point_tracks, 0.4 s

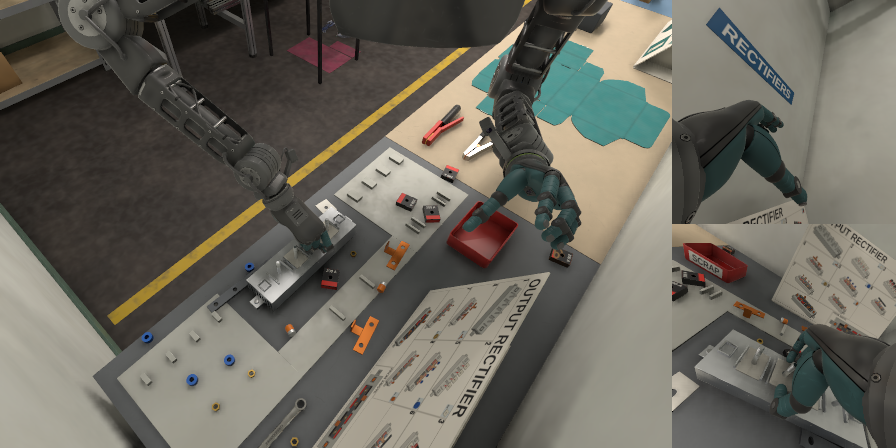R -54 40 906, 5 51 86, 73 56 -38, 25, tips 16 19 107, 16 73 108, 6 45 63, -11 43 56. L 214 1 511, -67 67 -31, -42 0 91, 96, tips 15 12 123, 21 -106 124, 4 -106 125, -13 -107 122. Base. Camera 805, 3 -58 -81
0: (305.1, 212.3, 0.803)
1: (304.2, 235.3, 0.915)
2: (318.3, 246.8, 0.898)
3: (0.016, 0.019, 0.107)
4: (0.016, 0.073, 0.108)
5: (0.006, 0.045, 0.063)
6: (-0.011, 0.043, 0.056)
10: (551.8, 164.6, 0.549)
11: (470.7, 223.5, 0.564)
12: (544.9, 223.8, 0.459)
13: (0.015, 0.012, 0.123)
14: (0.021, -0.106, 0.124)
15: (0.004, -0.106, 0.125)
16: (-0.013, -0.107, 0.122)
base: (0.000, 0.000, 0.000)

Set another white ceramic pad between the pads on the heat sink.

0: (304.9, 215.4, 0.812)
1: (304.3, 238.0, 0.923)
2: (317.7, 249.0, 0.907)
10: (551.7, 164.6, 0.549)
11: (470.6, 223.5, 0.564)
12: (544.8, 223.8, 0.459)
